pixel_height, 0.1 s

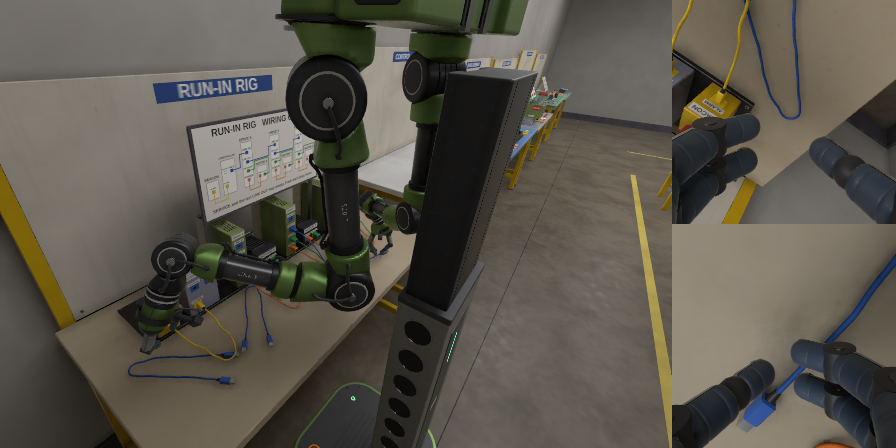R 220 791 1158, 0 100 0, -99 0 12, 10, tips 0 -14 145, 12 13 146, -12 13 146. L -362 600 518, -28 91 31, -19 27 -95, 30, tips 0 24 145, 12 -23 146, -12 -23 147. Base. Camera 843, 2 50 87, 100 -5 0

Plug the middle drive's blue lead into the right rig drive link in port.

R379248058503517499515t500493500i500508500m500508500 L161332243500500500499t500499500i500500500m500501500 B500500500
